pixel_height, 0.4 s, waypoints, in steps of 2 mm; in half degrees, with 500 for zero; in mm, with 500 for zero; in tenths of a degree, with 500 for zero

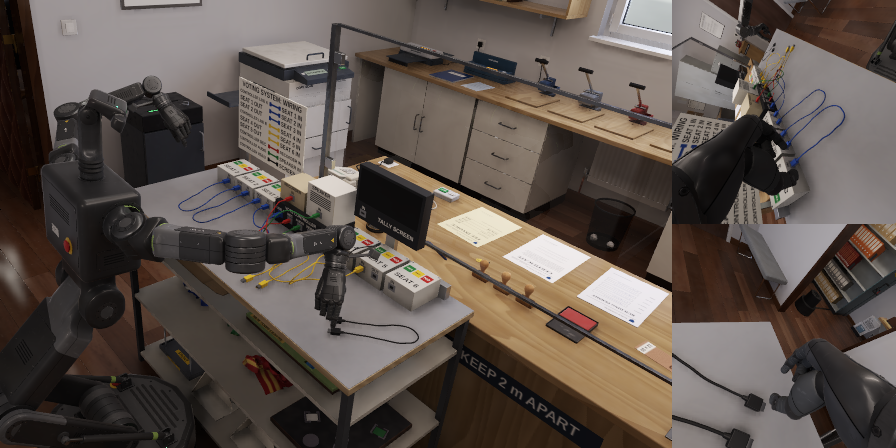R 85 1007 1261, 0 100 0, -11 0 -99, 21, tips 15 22 124, 15 72 126, 7 43 74, -10 41 66, -22 39 59. L -511 868 2078, 26 94 23, -67 0 74, 20, tips 15 -22 125, 15 -71 126, 6 -43 74, -10 -40 66, -21 -39 59. Base. Camera 1941, 4 49 87, 100 -9 0

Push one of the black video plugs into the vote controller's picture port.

R333318467500500500501t500500500i500500500m500500500r500500500l501500499 L180141537500500500501t500500500i500501500m500499500r500500500l501500499 B500532501
